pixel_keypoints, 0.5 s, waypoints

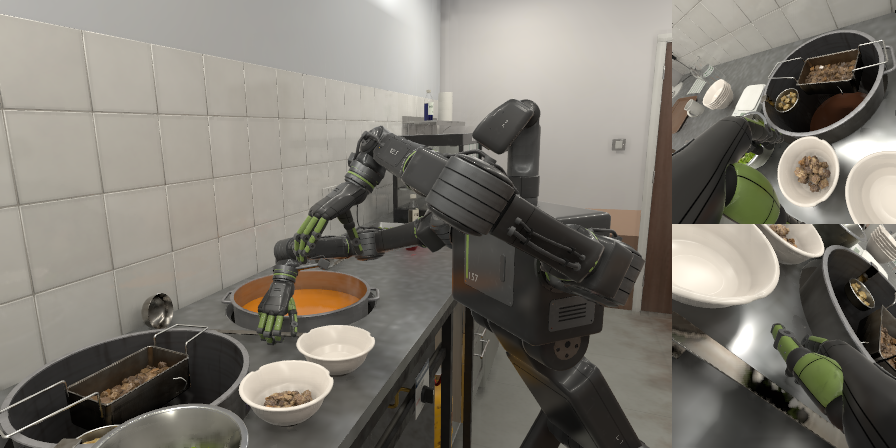R -129 285 1144, 6 97 23, -31 24 -92, 0, tips 64 95 80, 23 80 105, 4 84 111, -14 79 106, -24 38 55. L -11 55 878, 4 98 19, 95 -9 29, 96, tips 15 12 123, 21 -106 124, 4 -106 125, -13 -107 122, -28 -104 102. Camera 510, -3 -98 -19

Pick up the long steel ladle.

R445614505451677504447683504t500500500i500500501m500500500l500500501 L491449500521536500464546500
